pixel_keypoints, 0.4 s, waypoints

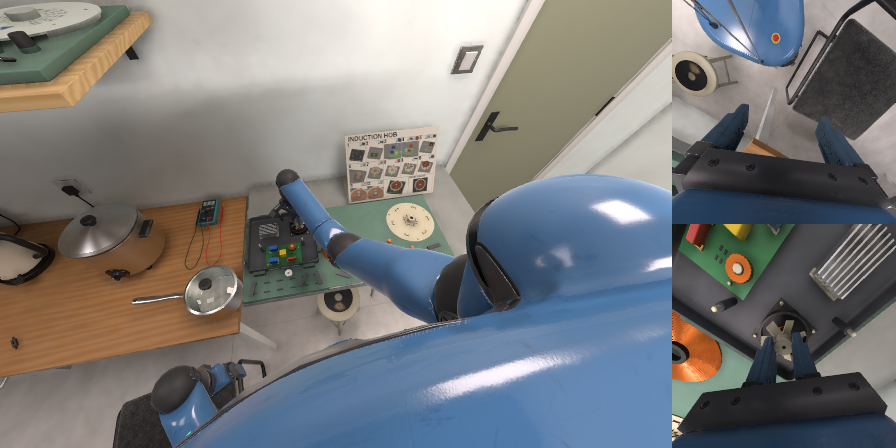R -158 -15 917, 0 57 82, -88 -39 27, 25. L -307 445 616, 0 57 82, -79 51 -35, 94. Base. Camera 1620, 0 -57 -82

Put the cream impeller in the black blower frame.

R456468512463497515459494507 L367741500 B500500500
